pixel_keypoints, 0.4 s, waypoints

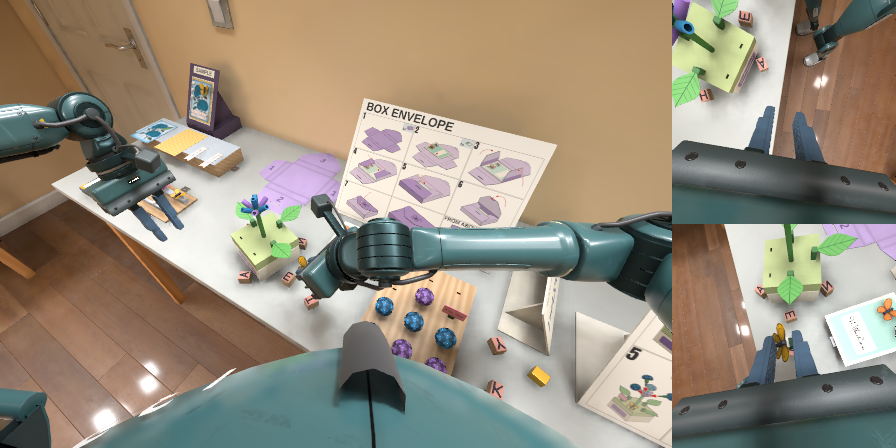R -49 79 507, -50 23 83, 61 -58 53, 21. L -310 9 527, 28 78 57, -56 61 -56, 24. Base. Head 5 48. Camera 571, 0 -67 -74

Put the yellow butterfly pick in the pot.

R423512573403533577419518564 L288421500
